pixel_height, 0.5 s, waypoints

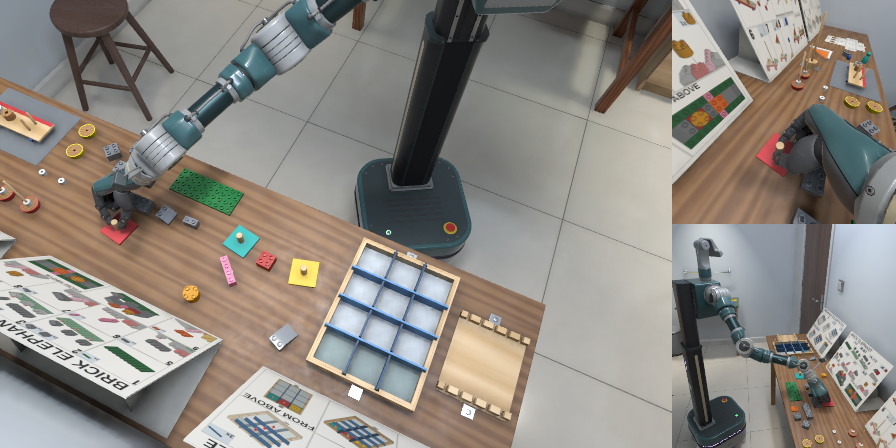R -444 876 457, -16 87 -47, -95 -1 31, 5, tips 15 32 124, 15 60 126, 6 43 74, -10 40 66, -21 39 60. Base. Camera 901, 3 89 46, 100 -3 0

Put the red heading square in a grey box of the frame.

R114220025500500500495t501510497i502489497m500500497r500500497l501500497
